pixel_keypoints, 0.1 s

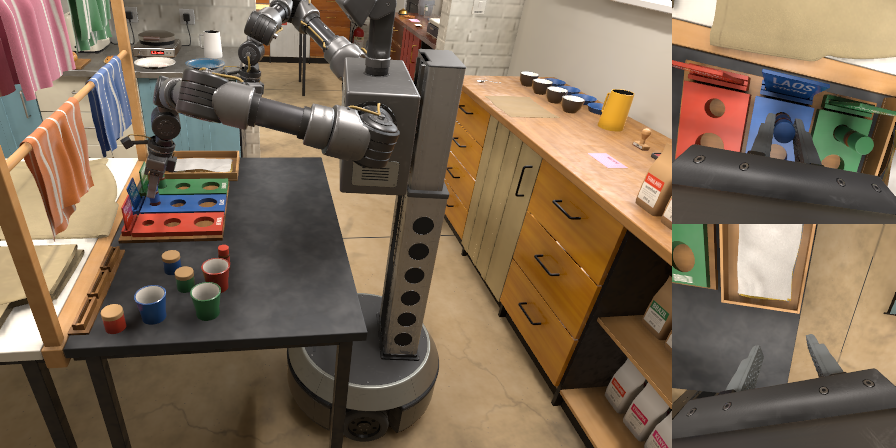R -295 -359 1608, -16 85 51, -48 -51 71, 61. L -511 -93 1347, -34 82 46, -12 -53 84, 25. Base. Camera 722, 5 -85 -52

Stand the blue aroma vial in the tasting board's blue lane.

L324394502319446499316455504 B500500500
